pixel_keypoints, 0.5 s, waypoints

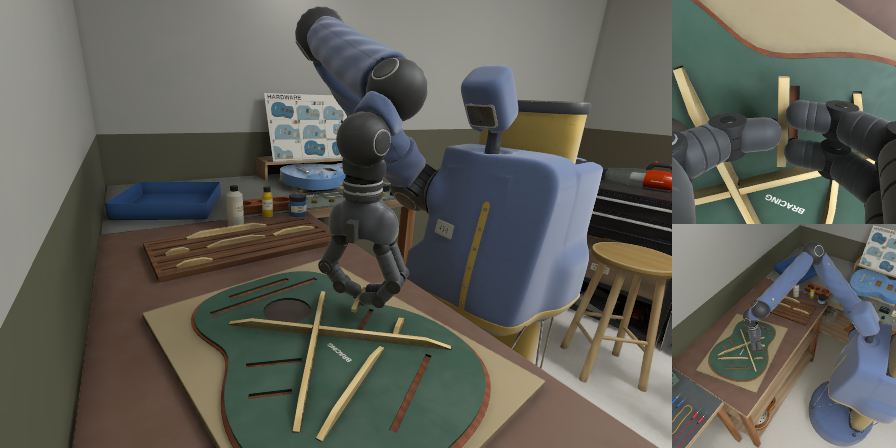R 44 123 633, 2 93 38, 90 15 -41, 2, tips 0 -13 158, 15 11 160, -15 11 159. Base. Camera 377, 3 -94 -33

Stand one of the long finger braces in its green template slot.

R530532484524627483533630486t500508496i500493497m500494497 B500500500
